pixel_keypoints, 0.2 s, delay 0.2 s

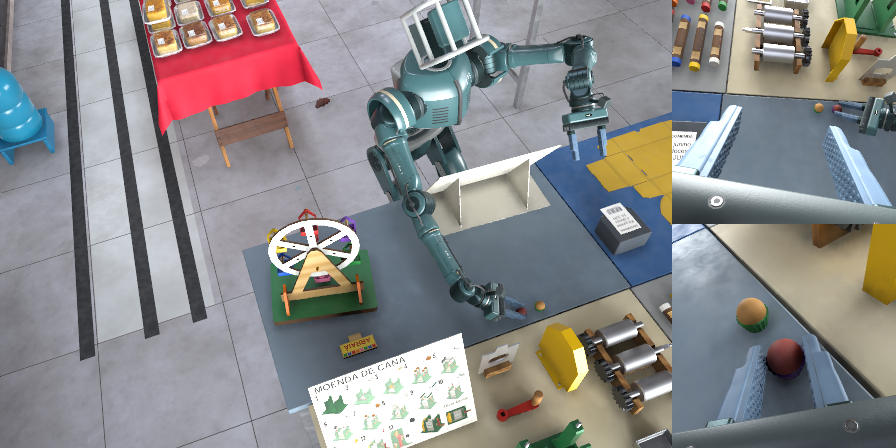R 572 270 1757, 91 33 24, -13 79 -60, 31. L 715 -198 1594, 17 98 9, -98 17 -2, 68. Base. Camera 1631, -9 -60 -79

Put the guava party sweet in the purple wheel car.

R649606493682615492682633495 L745331500 B500500500
